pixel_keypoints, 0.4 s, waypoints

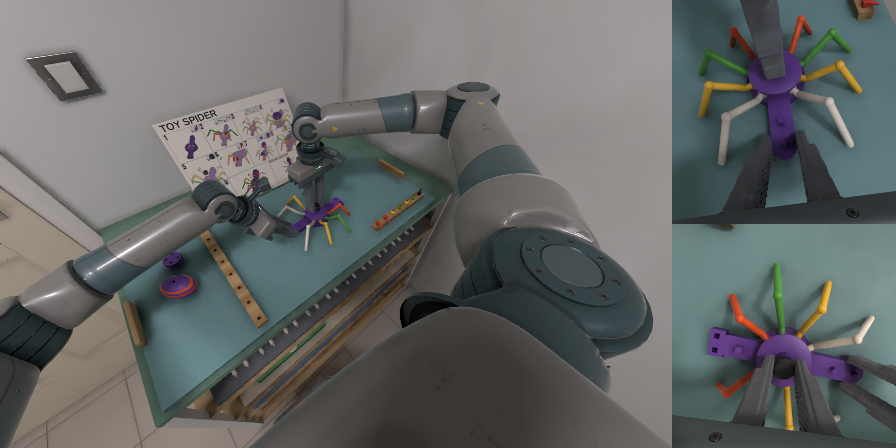R -63 -58 730, 0 65 76, -68 56 -48, 25. L -137 16 712, 42 24 87, 68 56 -48, 29. Base. Head -39 49. Camera 1383, 0 -65 -76

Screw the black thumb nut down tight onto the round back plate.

R476423500482471483475470516 L426491500458513503450502497 B500500500 E501500
